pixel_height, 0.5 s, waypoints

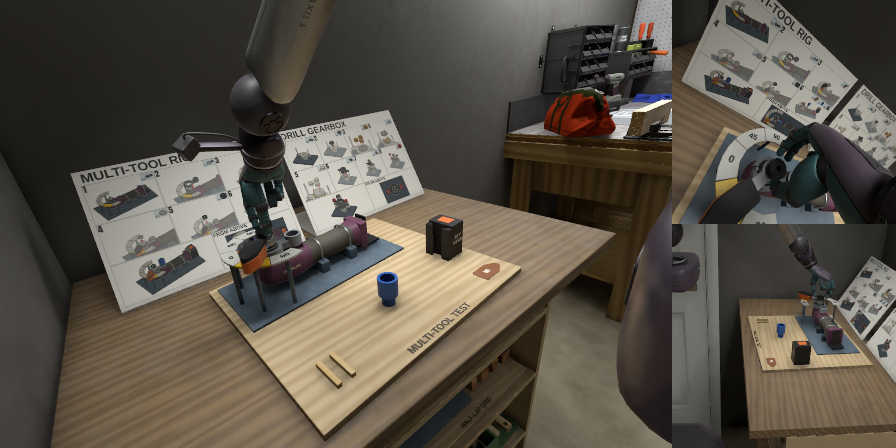R -160 223 540, 0 100 1, -43 0 90, 32, tips 15 23 124, 24 70 125, 7 70 125, -10 40 66, -21 39 59. Base. Camera 373, -5 40 92, 99 12 0

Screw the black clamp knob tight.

R263227145499470501495t500502500i500497499m500498500r500500500l500500500 B500500500
